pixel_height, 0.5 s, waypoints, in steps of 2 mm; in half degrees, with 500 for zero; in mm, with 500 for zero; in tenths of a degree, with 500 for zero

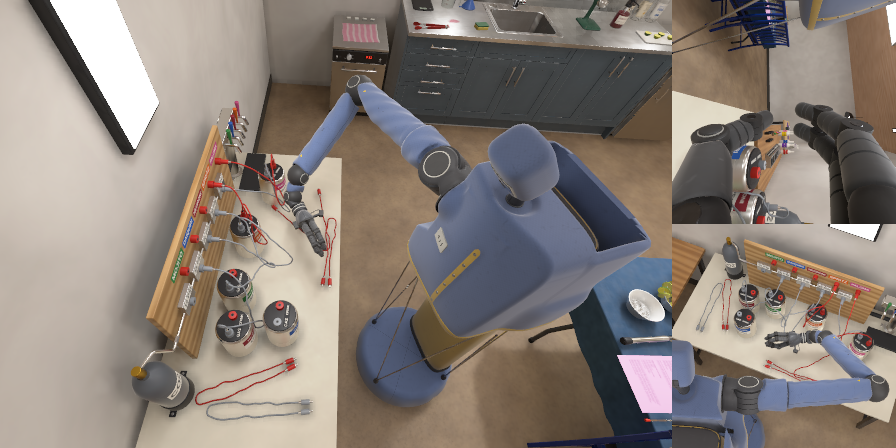R 6 1149 675, 45 9 -89, -9 -99 -15, 28, tips 0 -26 176, 15 24 178, -15 24 178. Base. Camera 1460, 5 82 57, 100 -6 0

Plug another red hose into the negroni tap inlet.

R319267152503444535499t500501500i500501500m500501500 B500500500
